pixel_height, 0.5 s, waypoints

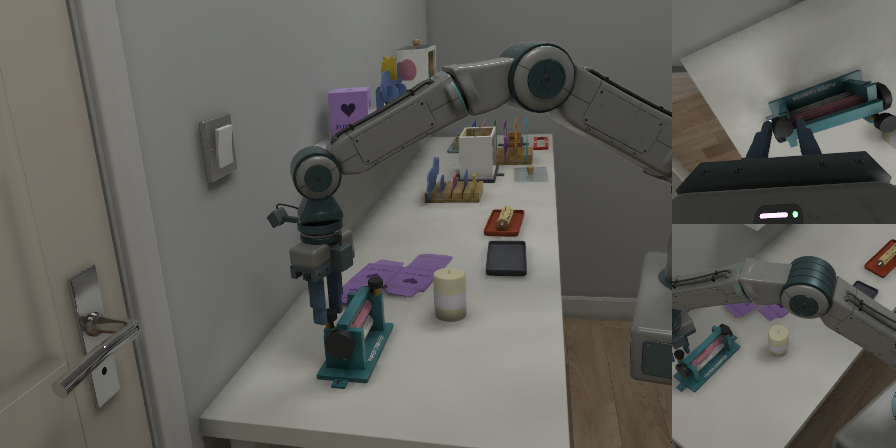R -50 437 955, 0 100 0, 53 0 85, 35. Base. Camera 543, -3 30 96, 100 8 0

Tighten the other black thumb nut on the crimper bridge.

R327310107500372500500 B500500500
